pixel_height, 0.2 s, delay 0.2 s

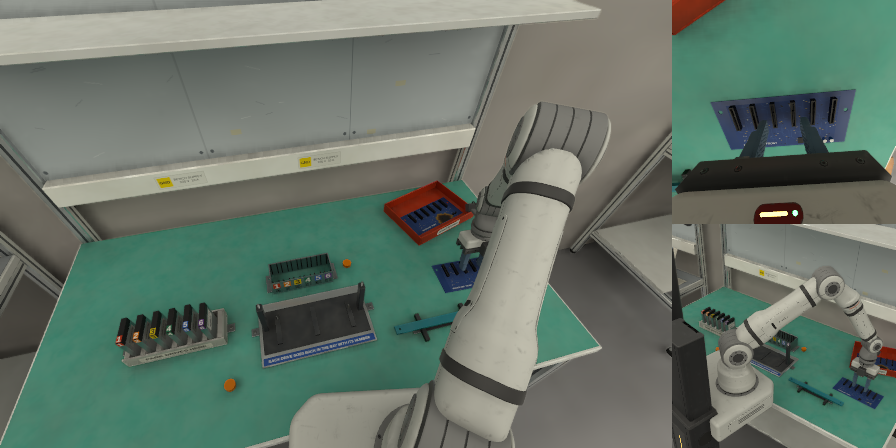R 397 745 538, 3 99 -12, 98 0 20, 45. Base. Camera 775, 0 73 68, 100 0 0

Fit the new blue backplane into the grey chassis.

R469266014500500500500 B500500500
